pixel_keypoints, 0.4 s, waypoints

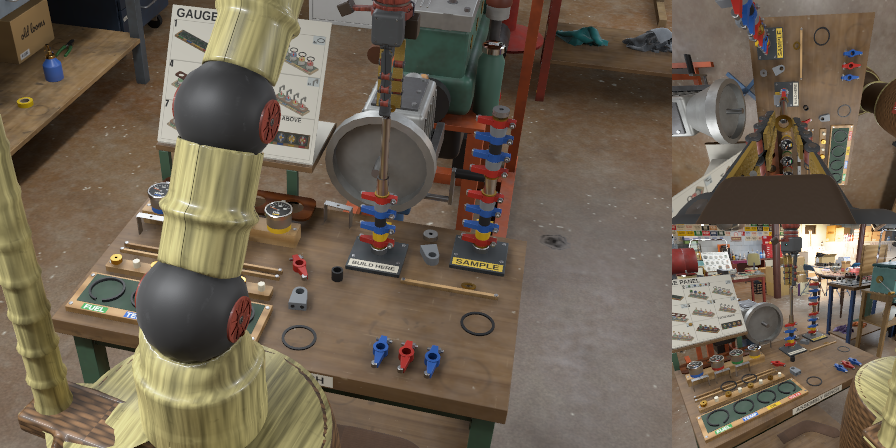R 92 -221 1461, -1 81 59, -25 57 -79, 26. Camera 1806, 2 -81 -59

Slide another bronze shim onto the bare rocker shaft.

R553230505551316502547330507
